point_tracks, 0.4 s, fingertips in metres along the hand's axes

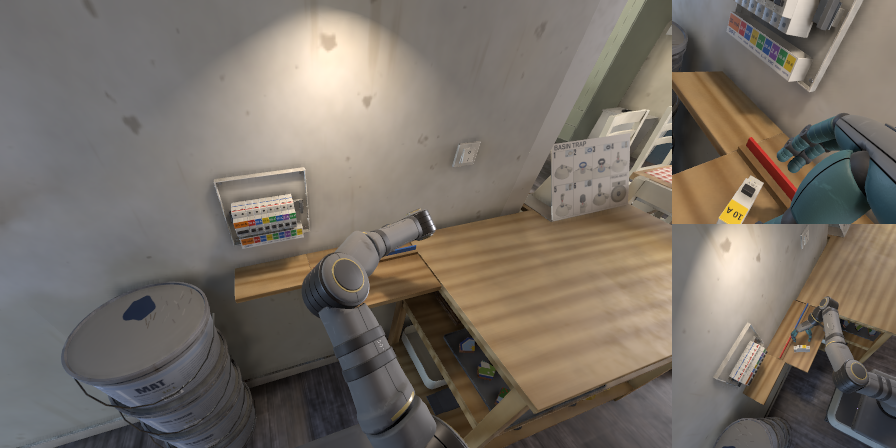R 56 106 780, -35 85 40, -67 -52 53, 58, tips 13 4 105, 18 75 106, 4 75 105. Base. Head -17 38. Camera 1527, 0 -78 -62
0: (371.5, 224.7, 0.731)
1: (364.6, 268.7, 0.759)
2: (345.2, 252.2, 0.801)
3 thumb: (0.013, 0.004, 0.105)
4 index: (0.018, 0.075, 0.106)
5 middle: (0.004, 0.075, 0.105)
base: (0.000, 0.000, 0.000)
head: (-0.297, 0.672)

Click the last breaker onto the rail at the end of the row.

0: (366.1, 237.3, 0.748)
1: (358.8, 279.5, 0.776)
2: (341.0, 263.5, 0.816)
3 thumb: (0.013, 0.007, 0.105)
4 index: (0.018, 0.073, 0.106)
5 middle: (0.004, 0.072, 0.105)
head: (-0.294, 0.671)
